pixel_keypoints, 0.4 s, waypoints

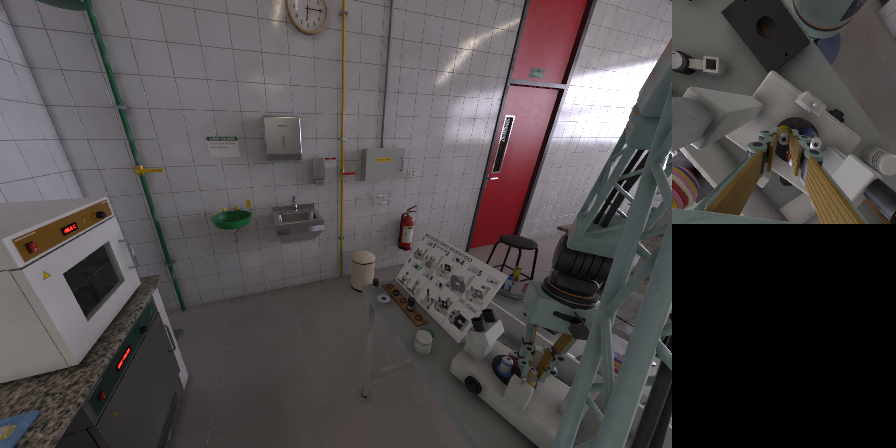R 530 387 602, 0 93 36, -89 -17 43, 23. Base. Camera 713, 0 -93 -37

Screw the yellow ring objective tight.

R710663501702721492687704510 B500500500
